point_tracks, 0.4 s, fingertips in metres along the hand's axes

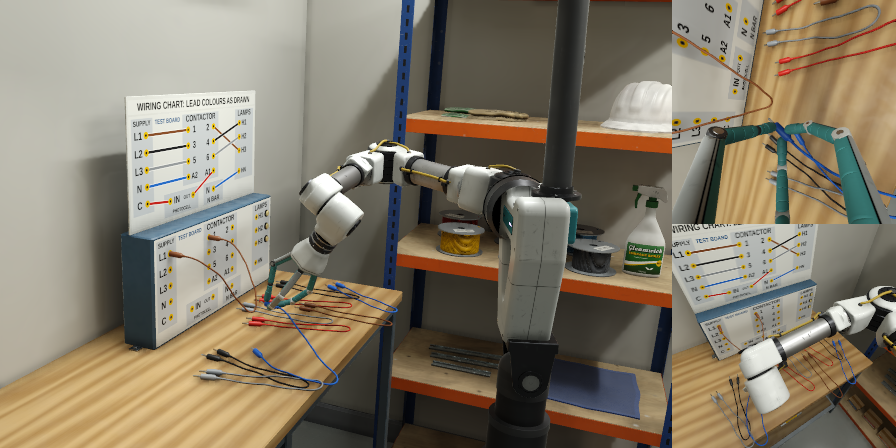R -147 189 1530, -55 70 46, 58 71 -39, 15, tips 0 -20 199, 10 2 196, -10 2 196. Base. Camera 1525, 5 -97 -24
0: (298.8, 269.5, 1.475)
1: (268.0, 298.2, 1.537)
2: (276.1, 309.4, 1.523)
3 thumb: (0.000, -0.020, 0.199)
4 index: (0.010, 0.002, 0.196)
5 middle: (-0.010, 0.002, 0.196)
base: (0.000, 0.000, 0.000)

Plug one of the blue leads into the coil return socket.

0: (306.4, 240.3, 1.563)
1: (273.8, 272.3, 1.602)
2: (278.6, 278.2, 1.595)
4 index: (-0.007, 0.000, 0.190)
5 middle: (0.007, 0.000, 0.190)
